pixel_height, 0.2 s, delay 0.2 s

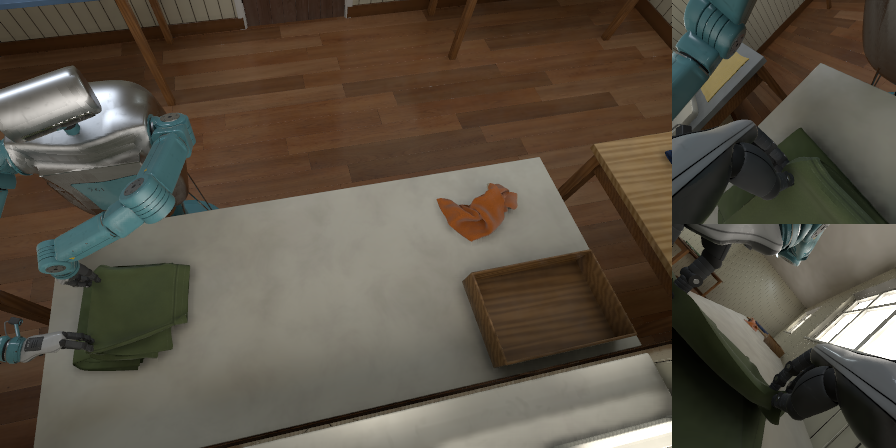R -656 1104 168, 57 82 0, 82 -56 14, 0, tips 15 43 123, 27 52 125, 3 56 125. L -688 1104 359, 38 92 8, 91 -39 14, 1, tips 10 -41 122, 17 -56 124, 4 -58 125. Base. Camera 1208, 2 89 45, 100 -3 0

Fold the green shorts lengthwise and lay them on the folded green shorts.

R081348078502499498500t504527486i492484492m501491496 L089282078500499498499t508474487i503518492m500510495 B500500500
